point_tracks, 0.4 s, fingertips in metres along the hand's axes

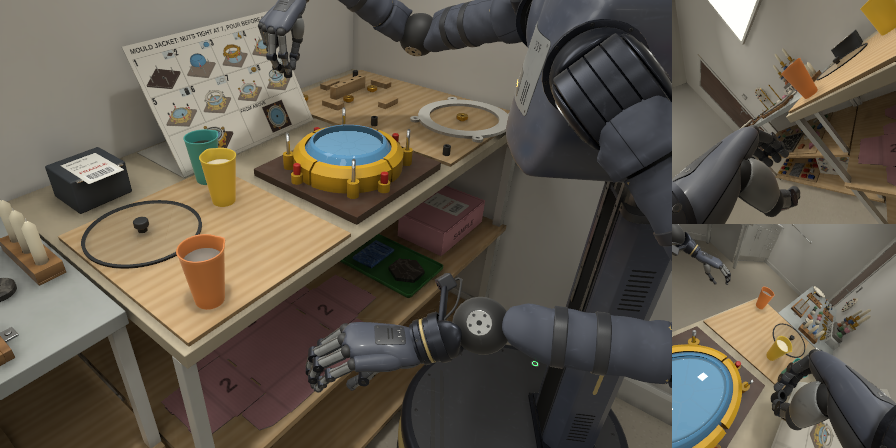R -101 -333 1137, 1 83 56, -56 47 -68, 10, tips 15 33 124, 23 57 125, 6 59 125, -10 43 56, -22 42 51. L 0 217 775, -50 71 50, 87 42 26, 44, tips 15 -18 124, 21 -76 125, 4 -77 125, -12 -77 121, -27 -78 109. Base. Camera 1396, -1 -83 -56
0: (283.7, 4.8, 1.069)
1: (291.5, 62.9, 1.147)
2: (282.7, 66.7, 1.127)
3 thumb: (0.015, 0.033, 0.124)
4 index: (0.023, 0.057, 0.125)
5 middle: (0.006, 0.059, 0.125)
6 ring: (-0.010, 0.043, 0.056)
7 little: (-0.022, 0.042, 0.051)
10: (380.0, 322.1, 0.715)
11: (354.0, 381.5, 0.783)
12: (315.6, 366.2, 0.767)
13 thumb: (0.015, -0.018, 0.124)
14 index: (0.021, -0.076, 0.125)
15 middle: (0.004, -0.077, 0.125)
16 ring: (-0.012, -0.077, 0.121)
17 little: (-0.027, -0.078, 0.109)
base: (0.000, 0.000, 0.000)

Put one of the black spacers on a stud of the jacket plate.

0: (281.2, 29.0, 1.053)
1: (287.4, 87.0, 1.128)
2: (282.4, 90.1, 1.113)
3 thumb: (0.016, 0.044, 0.121)
4 index: (0.022, 0.051, 0.123)
5 middle: (0.006, 0.053, 0.123)
6 ring: (-0.010, 0.043, 0.055)
7 little: (-0.021, 0.041, 0.052)
10: (380.0, 322.0, 0.715)
11: (354.2, 381.4, 0.784)
12: (315.6, 366.0, 0.767)
17 little: (-0.027, -0.079, 0.109)
